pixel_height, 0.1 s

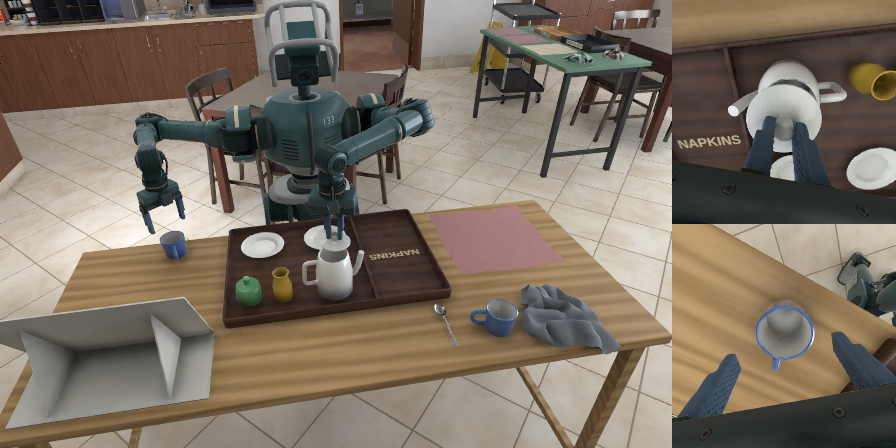R -542 742 1142, 0 100 -1, 66 1 75, 94. L -28 666 945, 1 100 0, -98 1 18, 19. Base. Camera 863, -2 56 83, 100 4 0

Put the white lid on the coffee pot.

R166221121 L332232198499500500497 B500500500
